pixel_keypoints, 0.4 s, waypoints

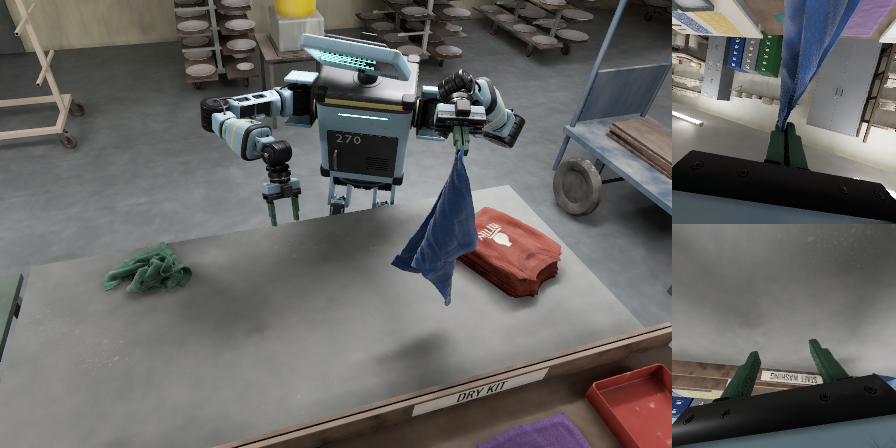R -159 -15 1439, 9 95 28, 82 -23 52, 68. L 284 -168 1035, -8 83 -56, 100 7 -5, 3. Base. Camera 2004, 3 -75 -66

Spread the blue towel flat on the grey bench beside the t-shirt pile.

R444436500436496500461487500 L621332500628388500621387499 B500500500
